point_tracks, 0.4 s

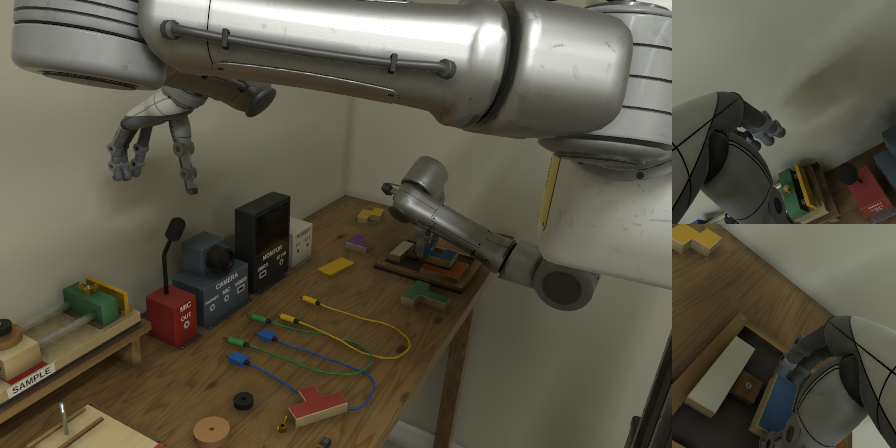R 212 55 1345, -6 92 39, 48 -32 82, 54, tips 13 14 134, 26 84 136, 7 84 135, -11 46 60. L -267 -72 864, -6 92 39, 91 21 -37, 104, tips 9 10 133, 25 -112 135, 6 -113 135, -11 -113 131. Base. Camera 621, 6 -92 -40
0: (430.1, 199.1, 1.298)
1: (418.0, 251.6, 1.315)
2: (429.0, 240.7, 1.375)
3: (0.013, 0.014, 0.134)
4: (0.026, 0.084, 0.136)
5: (0.007, 0.084, 0.135)
6: (-0.011, 0.046, 0.060)
10: (156.0, 97.7, 0.817)
11: (194.0, 183.9, 0.841)
12: (130.0, 169.1, 0.887)
13: (0.009, 0.010, 0.133)
14: (0.025, -0.112, 0.135)
15: (0.006, -0.113, 0.135)
16: (-0.011, -0.113, 0.131)
base: (0.000, 0.000, 0.000)

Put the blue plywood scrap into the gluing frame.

0: (429.5, 201.3, 1.302)
1: (418.5, 252.4, 1.325)
2: (427.4, 243.8, 1.373)
3: (0.013, 0.036, 0.131)
4: (0.025, 0.074, 0.135)
5: (0.007, 0.074, 0.133)
6: (-0.011, 0.045, 0.061)
10: (156.3, 97.6, 0.817)
11: (194.3, 183.8, 0.841)
12: (130.3, 168.9, 0.886)
